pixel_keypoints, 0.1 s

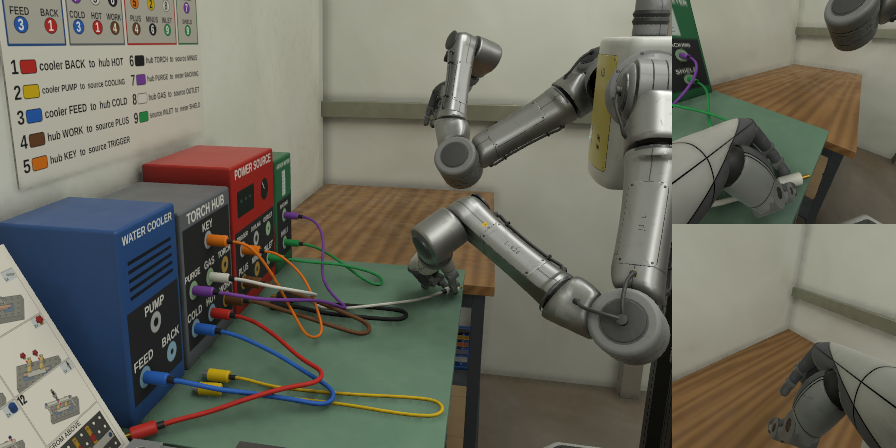R 263 -286 1831, -41 90 13, -21 -23 95, 18, tips 15 27 134, 16 75 136, 7 47 80, -11 43 71. L 235 131 1360, 51 69 51, 55 19 -81, 0, tips 17 -40 133, 17 -65 134, 7 -48 68, -11 -46 61. Base. Camera 507, 0 -96 -27

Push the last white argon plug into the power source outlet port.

R611286500t500500500i500500500m500500500r500500500 L586526498614586500609583496t499492498i501508498m500499501r500499499 B500500500
